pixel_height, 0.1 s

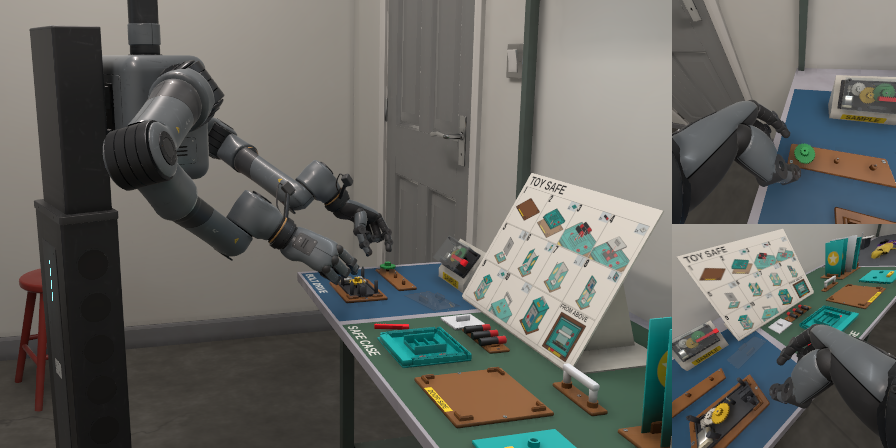R 11 422 1491, 44 67 59, 74 9 -67, 18, tips 17 23 124, 26 70 125, 6 44 75, -13 40 66. L 98 453 1790, 31 87 -39, -70 -7 -71, 28, tips 17 -15 124, 26 -76 125, 6 -44 75, -13 -40 66. Base. Camera 508, 0 21 98, 100 0 0

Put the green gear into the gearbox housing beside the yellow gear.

R341269087500500500501t500500500i500499500m500500500r500500500 L381253046500500500499t500500500i500500500m500500500r500500501 B500500500
